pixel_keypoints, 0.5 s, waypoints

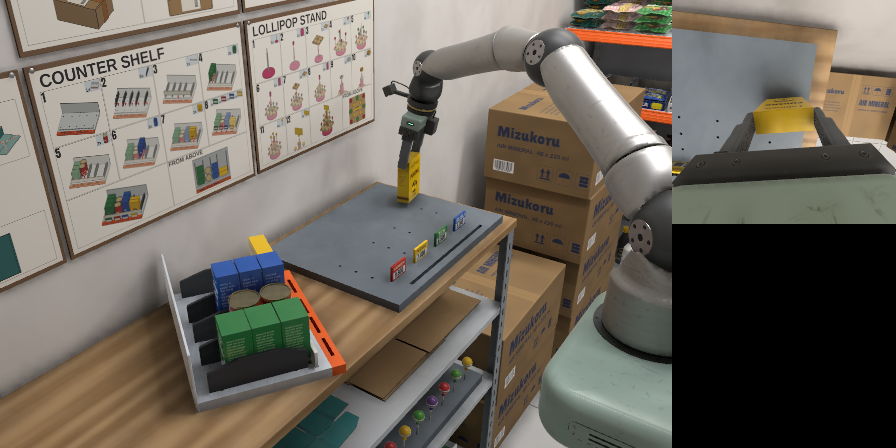R 176 -160 1529, -15 83 53, 45 -42 79, 74. Base. Camera 688, -3 -89 -45

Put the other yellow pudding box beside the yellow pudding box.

R555325442540409441549389443 B500500500
